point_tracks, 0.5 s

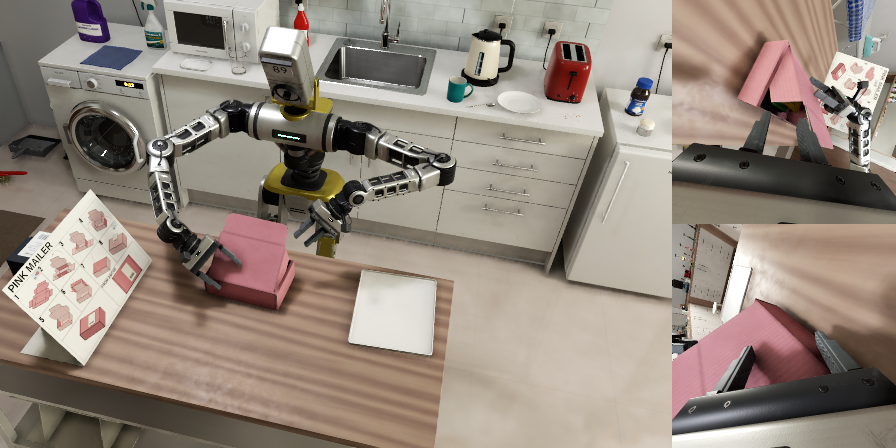R -322 148 1770, 75 63 23, -65 76 2, 84. L -99 43 1795, -74 64 20, -63 -56 -53, 37. Base. Camera 1373, 3 -76 -65
0: (193.9, 247.8, 1.743)
1: (237.6, 259.5, 1.769)
2: (215.0, 286.1, 1.771)
10: (331.4, 211.7, 1.771)
11: (295.6, 232.2, 1.780)
12: (308.1, 242.6, 1.810)
base: (0.000, 0.000, 0.000)

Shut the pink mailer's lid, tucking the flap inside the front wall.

0: (194.2, 248.2, 1.744)
1: (237.9, 259.6, 1.771)
2: (215.5, 286.3, 1.773)
10: (339.0, 224.9, 1.756)
11: (296.9, 229.0, 1.753)
12: (303.9, 236.6, 1.810)
